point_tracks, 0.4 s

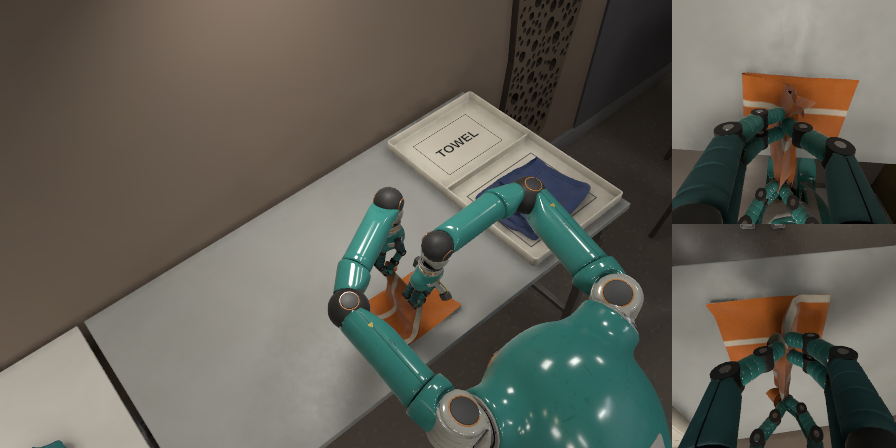R 212 189 1670, -7 59 80, -81 43 -39, 0, tips 0 -7 143, 12 8 145, -12 10 146. L 142 117 1743, 6 73 68, 83 -42 37, 0, tips 0 5 143, 12 -7 146, -12 -6 145. Base. Camera 2367, -7 -63 -77
0: (427.0, 272.1, 1.573)
1: (421.3, 295.3, 1.674)
2: (415.3, 299.1, 1.666)
3: (0.000, -0.007, 0.143)
4: (0.012, 0.008, 0.145)
5: (-0.012, 0.010, 0.146)
10: (388.0, 234.5, 1.661)
11: (391.4, 265.2, 1.746)
12: (385.4, 268.5, 1.739)
13: (0.000, 0.005, 0.143)
14: (0.012, -0.007, 0.146)
15: (-0.012, -0.006, 0.145)
base: (0.000, 0.000, 0.000)

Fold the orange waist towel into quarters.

0: (410.4, 273.2, 1.534)
1: (407.0, 295.5, 1.636)
2: (400.8, 299.5, 1.629)
3: (0.000, 0.004, 0.138)
4: (0.012, -0.001, 0.141)
5: (-0.012, -0.001, 0.141)
10: (370.3, 233.9, 1.621)
11: (376.3, 264.4, 1.708)
12: (370.2, 268.1, 1.701)
13: (0.000, -0.007, 0.137)
14: (0.012, 0.004, 0.141)
15: (-0.012, 0.005, 0.140)
